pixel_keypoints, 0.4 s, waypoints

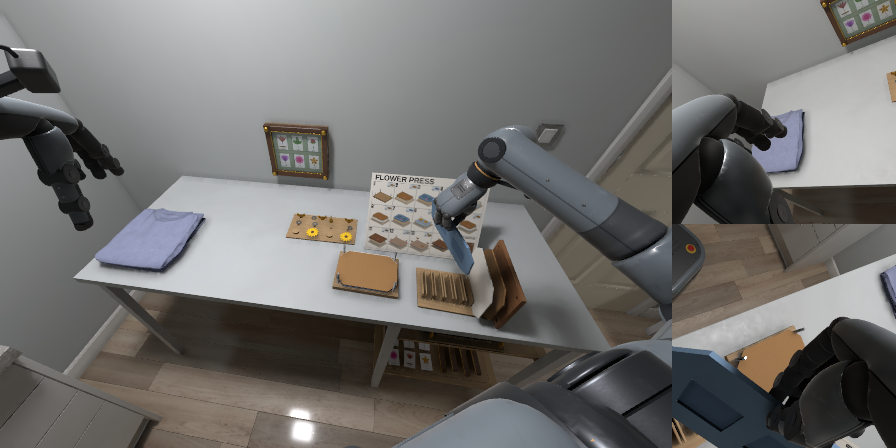R 297 -2 645, 27 48 83, -92 39 7, 0, tips 16 39 123, 24 55 124, 6 54 125, -13 42 56. L -317 -44 333, 0 73 69, 37 64 -67, 96, tips 17 13 122, 29 -106 123, 6 -107 125, -18 -107 121. Base. Head -22 43. Camera 774, 0 -73 -69

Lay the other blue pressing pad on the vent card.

R583494509588503522581515524t504527487i499487494m500486492r500500500 L181301500246490500270417500 B500500500
